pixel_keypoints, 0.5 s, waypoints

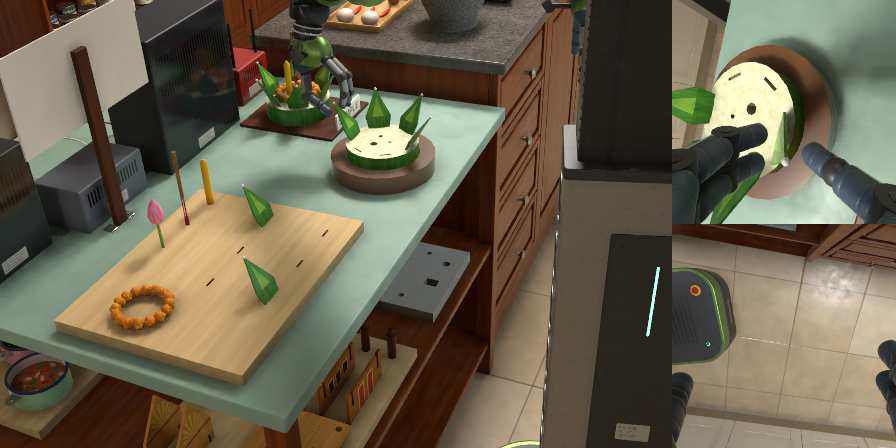R 490 -323 1727, 7 84 54, 20 -55 81, 126, tips 0 -75 146, 12 74 147, -12 74 147. L -2 -245 1777, 43 90 7, -79 34 51, 25, tips 0 21 146, 12 -20 147, -12 -21 147. Base. Camera 896, -7 -83 -55

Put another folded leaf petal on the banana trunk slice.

R748170500744279500742236500 L451262433471345458493324472t500500500i500500500m500500500 B500500500
